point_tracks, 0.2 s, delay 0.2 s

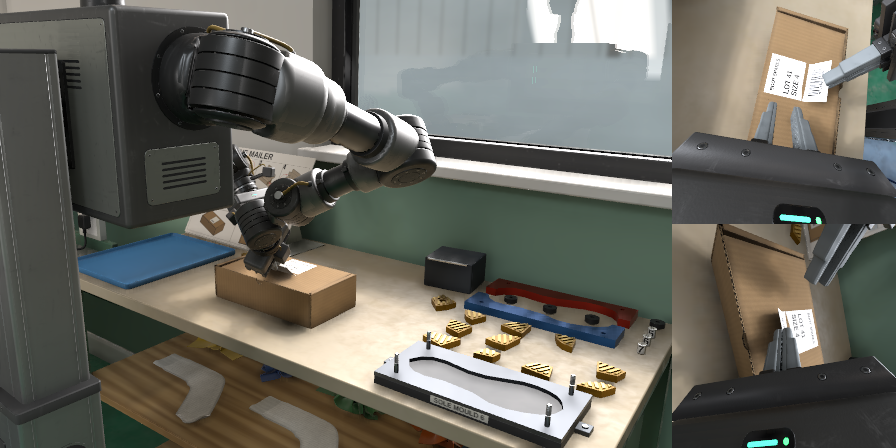R -136 86 1365, 5 41 91, 43 -83 35, 0. L -155 35 1460, 48 86 -16, -61 20 -77, 21. Base. Camera 1346, 1 -97 -26
0: (264.5, 241.3, 1.256)
1: (270.7, 266.3, 1.361)
2: (275.0, 258.4, 1.368)
10: (245.3, 194.0, 1.479)
11: (262.6, 239.8, 1.444)
12: (274.8, 236.0, 1.476)
base: (0.000, 0.000, 0.000)

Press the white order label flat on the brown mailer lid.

0: (264.7, 241.7, 1.257)
1: (270.6, 267.1, 1.362)
2: (274.9, 259.4, 1.369)
10: (259.9, 203.0, 1.455)
11: (277.8, 249.8, 1.420)
12: (289.9, 245.7, 1.452)
